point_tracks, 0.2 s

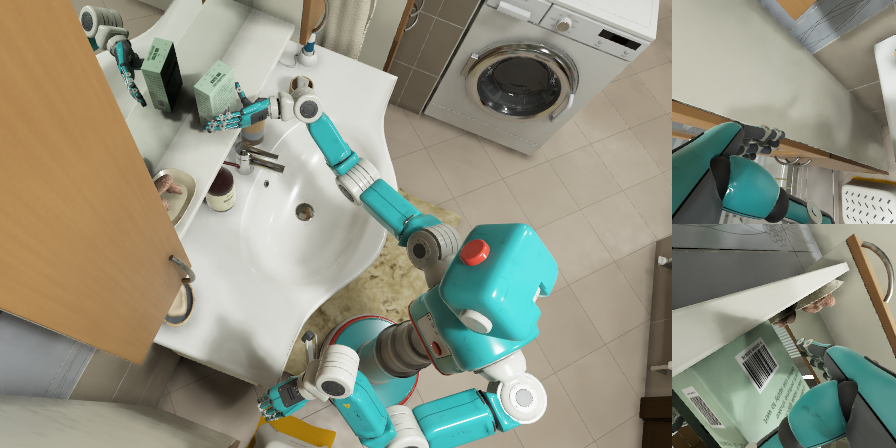R -221 -232 908, -88 -47 0, -44 84 -32, 63, tips 10 -20 76, 18 88 71, 2 92 75, -12 90 71, -24 79 60. L -94 293 817, -15 37 92, 90 -34 28, 63, tips 10 8 81, 14 -69 82, 3 -70 83, -8 -70 80, -19 -69 68. Camera 1162, 15 -37 -92
0: (275.5, 131.9, 0.909)
1: (231.6, 86.6, 0.921)
2: (209.1, 119.3, 0.895)
3: (0.010, -0.020, 0.076)
4: (0.018, 0.088, 0.071)
5: (0.002, 0.092, 0.075)
6: (-0.012, 0.090, 0.071)
7: (-0.024, 0.079, 0.060)
10: (284.4, 388.1, 0.707)
11: (303.1, 381.0, 0.828)
12: (258.5, 402.4, 0.805)
13: (0.010, 0.008, 0.081)
14: (0.014, -0.069, 0.082)
15: (0.003, -0.070, 0.083)
16: (-0.008, -0.070, 0.080)
17: (-0.019, -0.069, 0.068)

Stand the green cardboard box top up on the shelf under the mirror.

0: (275.5, 131.9, 0.909)
1: (231.6, 86.6, 0.922)
2: (209.1, 119.3, 0.895)
3: (0.010, -0.021, 0.075)
4: (0.016, 0.091, 0.069)
5: (0.003, 0.094, 0.074)
6: (-0.011, 0.090, 0.070)
10: (284.4, 388.1, 0.707)
11: (303.0, 381.0, 0.829)
12: (258.4, 402.4, 0.805)
